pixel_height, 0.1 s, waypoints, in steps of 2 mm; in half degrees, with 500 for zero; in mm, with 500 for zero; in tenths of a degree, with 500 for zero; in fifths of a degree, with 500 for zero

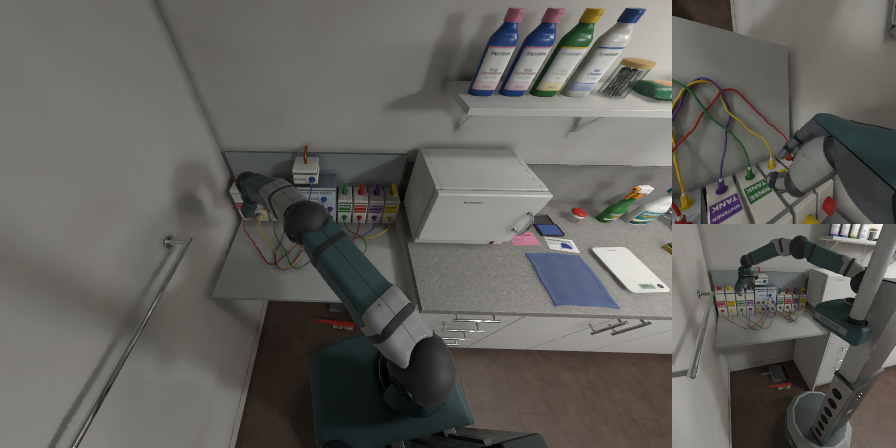R -315 687 662, 26 74 62, -80 52 -29, 13, tips 15 27 124, 15 66 126, 6 44 74. Base. Head -10 49. Camera 1790, 0 76 65, 100 0 0

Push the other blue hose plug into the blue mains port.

done
